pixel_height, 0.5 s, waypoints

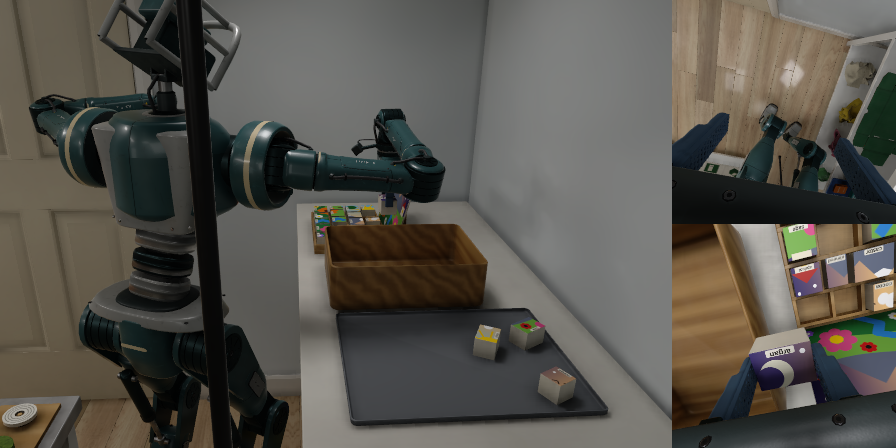R 143 459 1409, 0 100 0, -7 0 100, 55. L -475 439 1568, 0 100 0, 100 0 9, 110. Base. Camera 630, 0 35 94, 100 -1 0

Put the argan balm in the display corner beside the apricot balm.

R378214103500500500498 L172172191 B500500500
